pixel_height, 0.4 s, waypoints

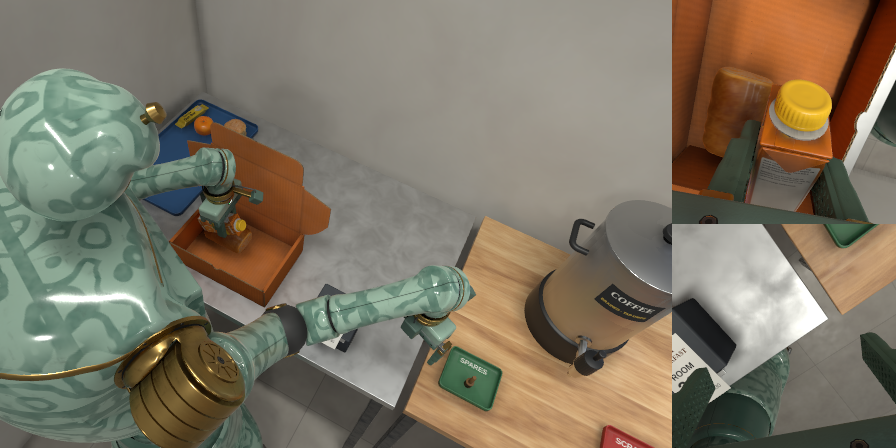R 258 921 382, 0 100 0, 63 0 -78, 110. L -156 988 672, 5 100 -1, -39 1 -92, 36. Base. Camera 1144, 9 81 57, 99 -11 0

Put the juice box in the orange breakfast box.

R411335223 L240243143501508506497 B500500500
